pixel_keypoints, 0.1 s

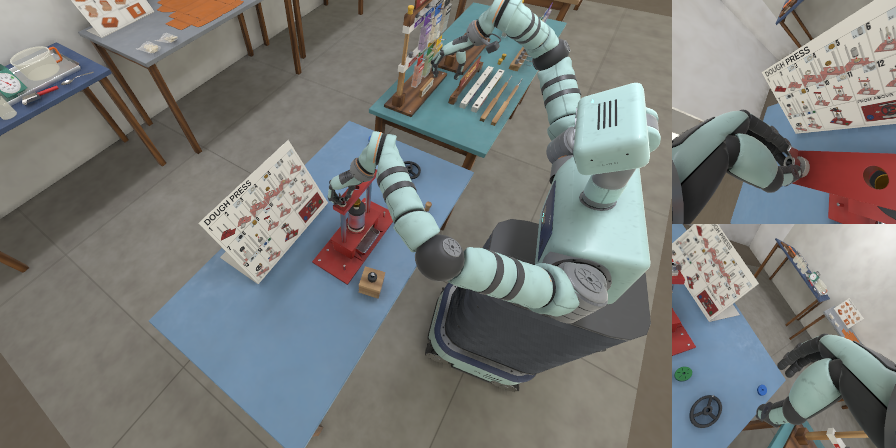R 332 -451 949, 5 55 83, -94 -26 23, 46, tips 12 10 105, 18 68 105, 3 69 105. L 17 -72 888, 5 56 83, 99 -15 5, 8, tips 12 -28 104, 18 -48 105, 3 -48 105. Base. Camera 1019, -5 -55 -83

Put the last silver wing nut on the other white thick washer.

R619213500622278499597273501t500500500i500500500m500500501 L503416501509461499502461502t501490497i499507497m500504498 B500500500
